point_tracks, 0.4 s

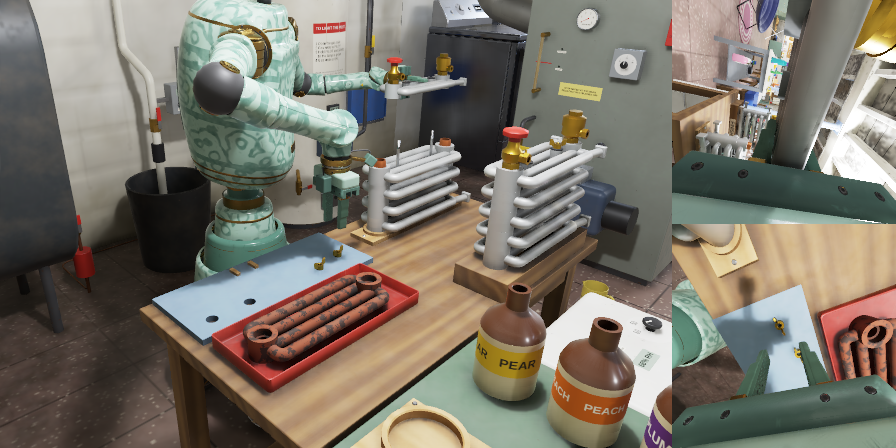R -3 -10 1257, -2 91 42, 61 34 -72, 42. L 300 -476 1882, 70 28 -65, 0 -92 -39, 23. Base. Camera 631, 2 -91 -42
0: (335.1, 168.7, 1.207)
1: (325.8, 214.0, 1.279)
2: (342.1, 223.0, 1.235)
10: (395.1, 80.6, 1.960)
11: (422.6, 78.0, 1.874)
12: (421.8, 90.7, 1.890)
base: (0.000, 0.000, 0.000)

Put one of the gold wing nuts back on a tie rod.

0: (324.9, 184.2, 1.187)
1: (316.2, 229.3, 1.259)
2: (332.4, 239.0, 1.215)
10: (393.8, 81.9, 1.894)
11: (422.0, 82.5, 1.811)
12: (421.7, 88.7, 1.819)
